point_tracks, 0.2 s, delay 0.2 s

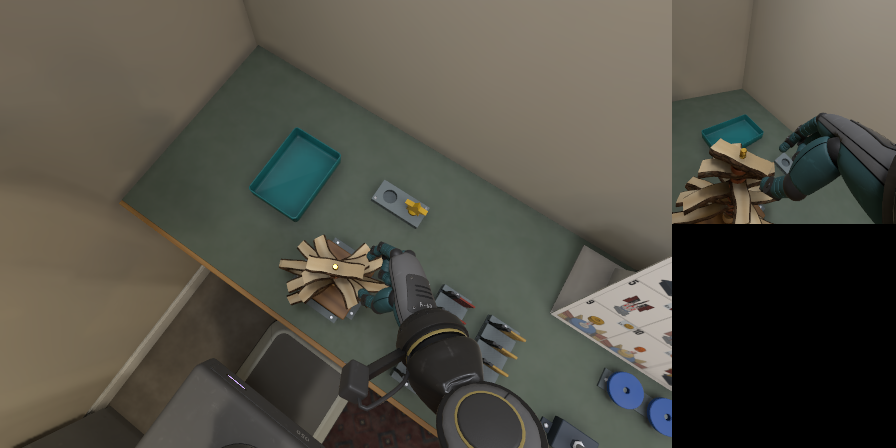R 42 66 397, -41 10 91, 25 -94 21, 23, tips 12 15 104, 13 65 105, 5 36 62. Base. Camera 729, 0 -23 -97
0: (432.4, 280.5, 0.288)
1: (363.8, 290.1, 0.392)
2: (371.4, 257.4, 0.402)
3: (0.012, 0.015, 0.104)
4: (0.013, 0.065, 0.105)
5: (0.005, 0.036, 0.062)
base: (0.000, 0.000, 0.000)

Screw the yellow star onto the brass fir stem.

0: (437.9, 281.3, 0.286)
1: (367.3, 291.0, 0.390)
2: (375.1, 257.6, 0.399)
3: (0.012, 0.014, 0.104)
5: (0.005, 0.037, 0.062)
